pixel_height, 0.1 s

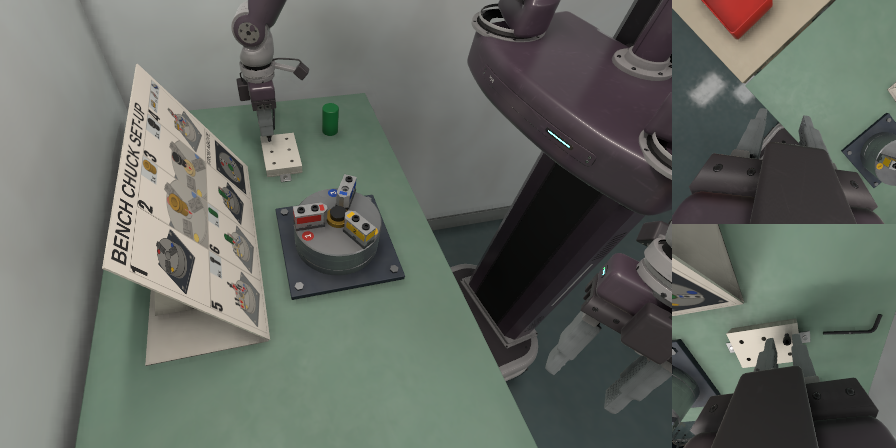R -139 557 739, 1 100 -1, -25 1 97, 24. L 266 394 134, -22 94 -27, -78 0 63, 48. Base. Camera 624, 3 77 63, 100 -4 0

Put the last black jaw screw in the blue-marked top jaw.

R264129054500498501500 L587376230 B500500500
